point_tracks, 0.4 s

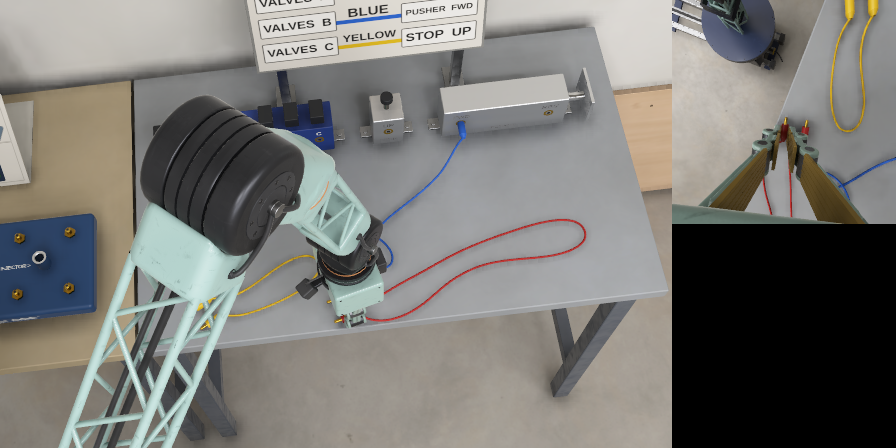R 27 156 1636, 4 43 90, -34 -84 42, 12. Camera 2426, -4 -42 -90
0: (348.2, 286.2, 1.528)
1: (353.4, 318.9, 1.629)
2: (347.2, 302.9, 1.643)

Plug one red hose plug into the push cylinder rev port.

0: (357.7, 271.8, 1.502)
1: (361.0, 302.3, 1.607)
2: (357.6, 291.8, 1.615)
